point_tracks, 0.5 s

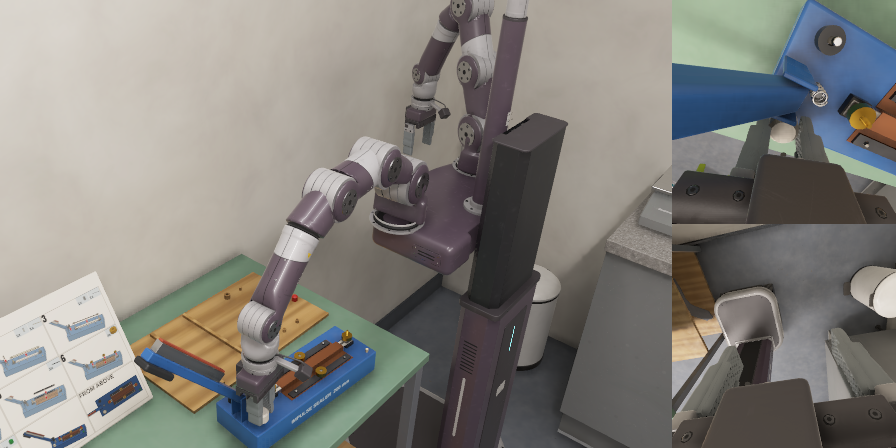R 245 -237 2118, -5 86 51, 63 -37 68, 94. L -147 369 1385, -4 86 51, 47 -44 77, 29. Base. Camera 1127, 5 -86 -51
0: (421.0, 106.5, 2.056)
1: (406.0, 149.9, 2.079)
2: (426.8, 138.5, 2.157)
10: (259.3, 364.6, 1.324)
11: (266.7, 402.8, 1.404)
12: (253.1, 418.6, 1.366)
base: (0.000, 0.000, 0.000)

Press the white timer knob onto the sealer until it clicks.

0: (420.7, 106.5, 2.055)
1: (405.8, 149.9, 2.078)
2: (426.6, 138.6, 2.156)
10: (259.2, 366.7, 1.326)
11: (262.8, 409.2, 1.396)
12: (257.1, 415.8, 1.380)
